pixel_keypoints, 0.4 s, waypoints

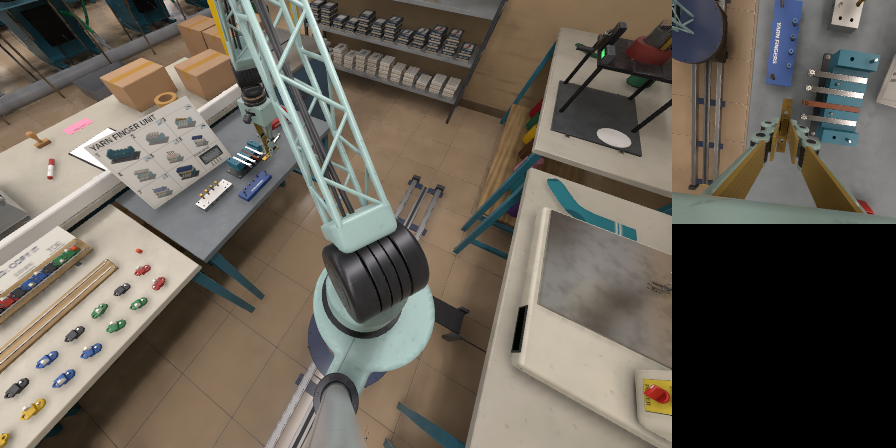R -311 -350 1075, -1 51 86, -86 -44 25, 17. Base. Camera 1653, 0 -51 -86

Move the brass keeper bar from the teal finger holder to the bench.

R435370546441401544438399540 B500500500
